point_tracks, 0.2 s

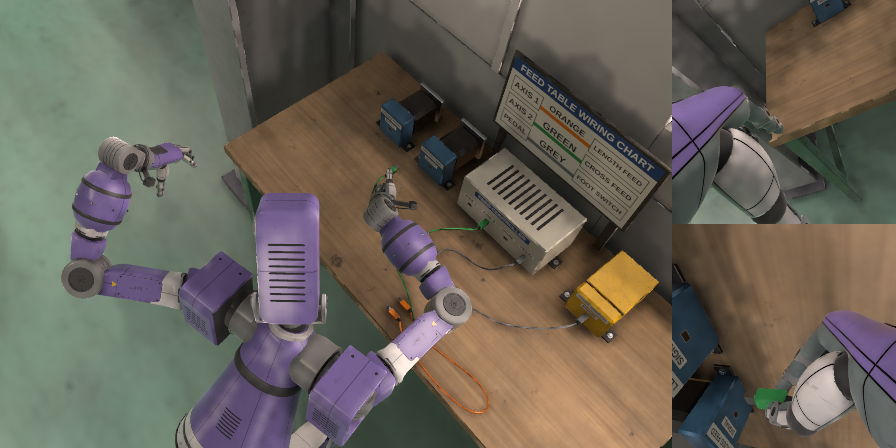R 150 -138 1778, 11 -86 50, 1 50 86, 3, tips 16 34 124, 16 59 125, 6 45 63, -10 43 56. L -411 -120 1624, 0 50 87, -61 69 -39, 96, tips 15 12 123, 21 -106 124, 4 -106 125, -13 -107 122. Base. Camera 1565, -1 -50 -86
0: (385.3, 210.3, 1.718)
1: (388.5, 171.8, 1.768)
2: (388.0, 176.4, 1.787)
3: (0.016, 0.034, 0.124)
4: (0.016, 0.059, 0.125)
5: (0.006, 0.045, 0.063)
6: (-0.010, 0.043, 0.056)
10: (164.4, 148.3, 1.520)
11: (159.2, 191.4, 1.601)
12: (191.3, 161.9, 1.647)
13: (0.015, 0.012, 0.123)
14: (0.021, -0.106, 0.124)
15: (0.004, -0.106, 0.125)
16: (-0.013, -0.107, 0.122)
base: (0.000, 0.000, 0.000)

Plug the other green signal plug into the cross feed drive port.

0: (385.0, 210.1, 1.719)
1: (388.1, 171.8, 1.770)
2: (387.7, 175.9, 1.787)
3: (0.017, 0.042, 0.122)
4: (0.017, 0.050, 0.123)
6: (-0.010, 0.042, 0.056)
10: (164.2, 148.1, 1.522)
11: (159.0, 191.2, 1.603)
12: (191.1, 161.7, 1.648)
base: (0.003, 0.014, 0.000)
